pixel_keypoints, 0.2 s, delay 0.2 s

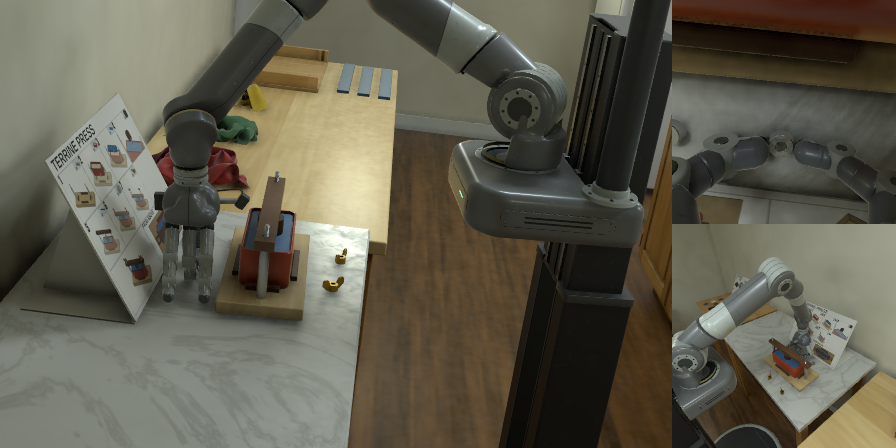R -260 86 1851, -3 92 38, 4 38 -92, 19, tips 0 -24 158, 30 121 160, 0 18 160, -30 125 157. Base. Camera 1654, 11 -92 -38

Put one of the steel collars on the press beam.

R356476500358563498356573502t500503500i500503497m500495500r500500500
